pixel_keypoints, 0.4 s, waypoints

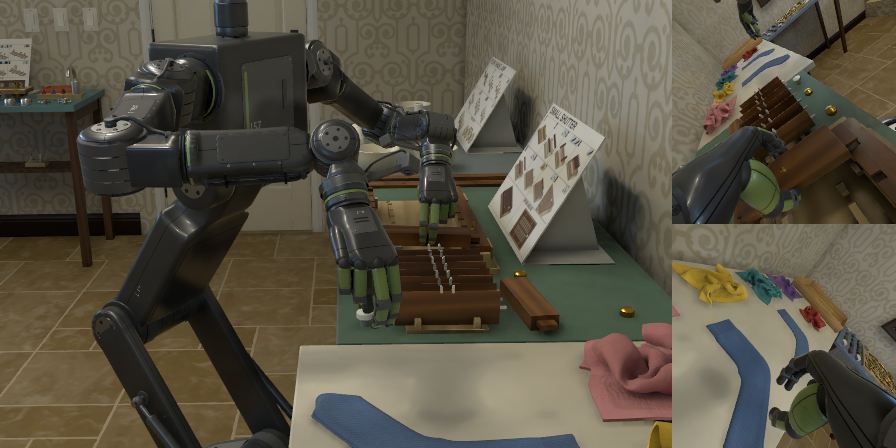R 51 113 1083, 2 95 30, 34 27 -90, 32, tips 15 24 124, 24 70 125, 6 70 125, -10 40 67, -21 39 59. L 184 18 1689, -3 95 31, 2 -31 95, 44, tips 16 -17 125, 24 -76 125, 7 -76 125, -10 -43 56, -22 -41 51. Base. Camera 588, -2 -95 -30

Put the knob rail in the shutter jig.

R537497500529616502546640498t500500500i500500500m500500500r500500500l499500500 L590430501588509497589521505t501468491i498517496m499515496r500501500l501501501 B500500500
